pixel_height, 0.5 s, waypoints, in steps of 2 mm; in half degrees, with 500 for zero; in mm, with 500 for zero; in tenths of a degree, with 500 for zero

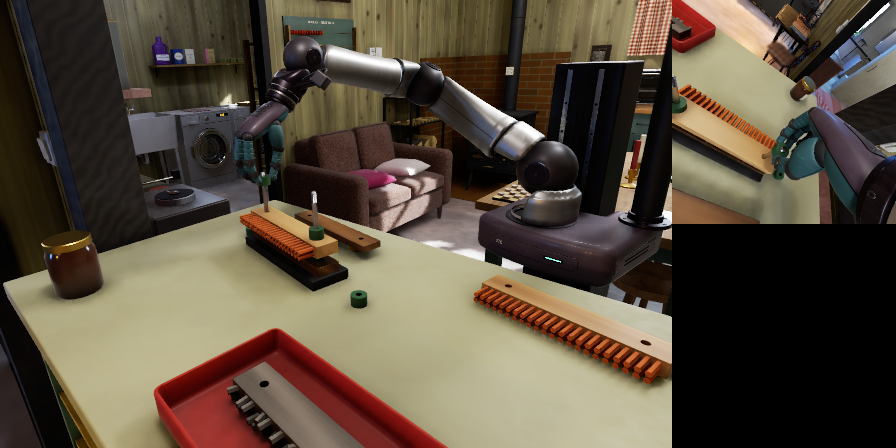R -146 195 792, 0 100 0, -81 0 -59, 18, tips 16 30 124, 21 62 126, 3 63 126, -12 56 121, -28 59 110. Base. Camera 1294, -1 35 94, 100 4 0

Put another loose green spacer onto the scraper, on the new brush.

R265198526500500500486t501506499i500496499m501498499r500500500l500500500 B500500500
